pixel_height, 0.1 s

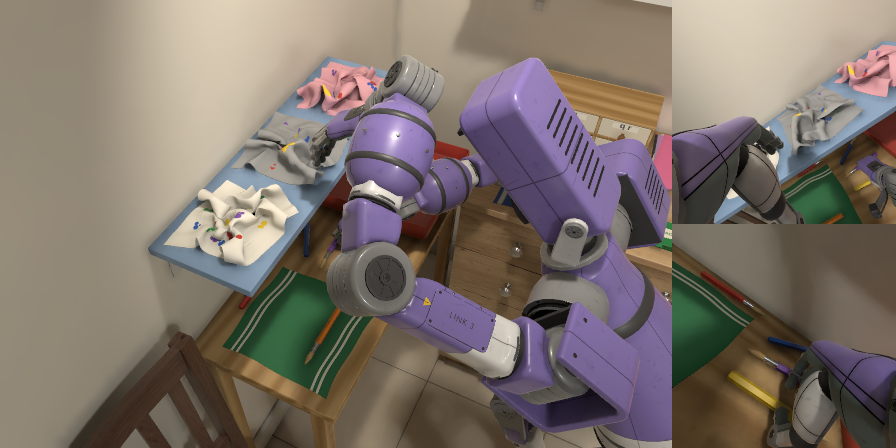R -3 1149 974, -1 100 0, -88 -1 48, 14, tips 18 26 107, 17 67 108, 6 43 74, -10 40 66. L 2 719 811, 0 100 0, 89 0 -45, 96, tips 15 12 123, 21 -106 124, 4 -106 125, -13 -107 122. Base. Camera 1168, -3 73 68, 100 4 0

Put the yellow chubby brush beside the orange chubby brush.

R354250014500500500501t500500500i500499500m500500500r500500499 L354161449 B500500500
